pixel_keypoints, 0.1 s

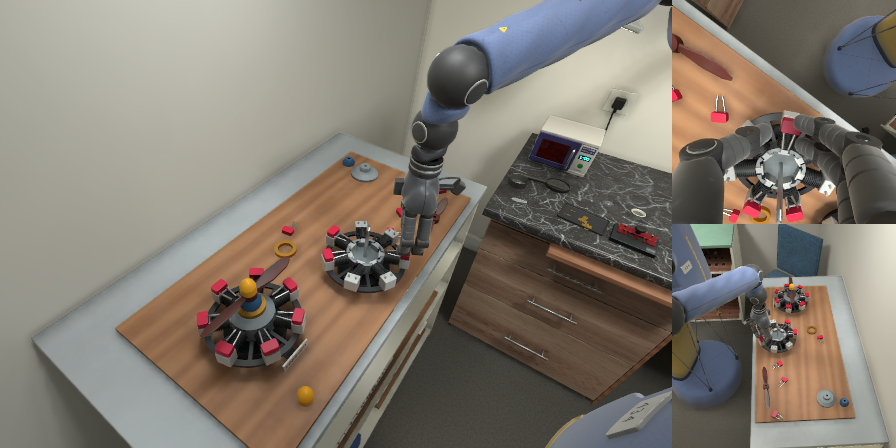R 155 33 810, -5 75 66, -4 66 -75, 26, tips 0 -26 176, 15 21 177, -15 25 178. Base. Camera 672, 4 -75 -66

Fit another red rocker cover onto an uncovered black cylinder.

R579443512566497514571522509t500499500i500504501m500500500 B500500500
